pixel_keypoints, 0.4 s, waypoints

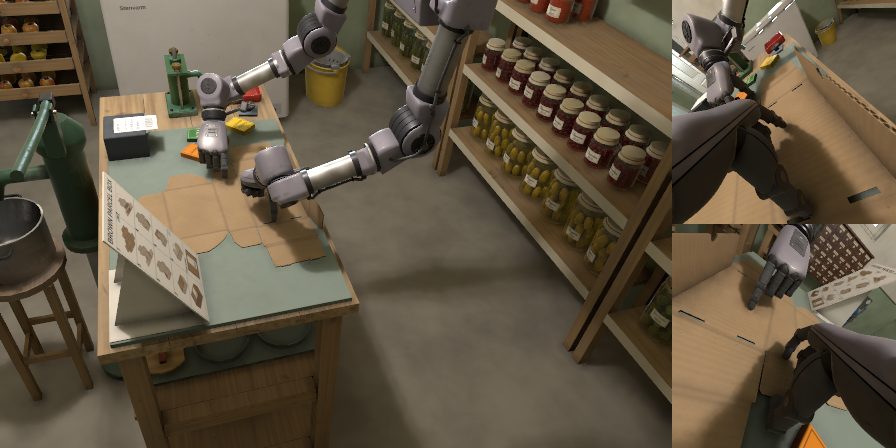R -311 -143 1521, -4 81 58, 11 58 -80, 34, tips 15 13 111, 24 80 112, 5 43 74, -11 40 66, -27 37 59. L -181 -54 1417, -7 74 67, 43 63 -65, 72, tips 15 14 122, 26 -103 125, 5 -43 75, -11 -40 66, -27 -38 60. Base. Camera 1726, 6 -75 -66

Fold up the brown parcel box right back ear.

R385365498389417496388430500t500501501i500501500m500500500r500500499l500500500 L432418509438488511428461505t500493501i498512502m500500500r500500500l500500500 B500500500
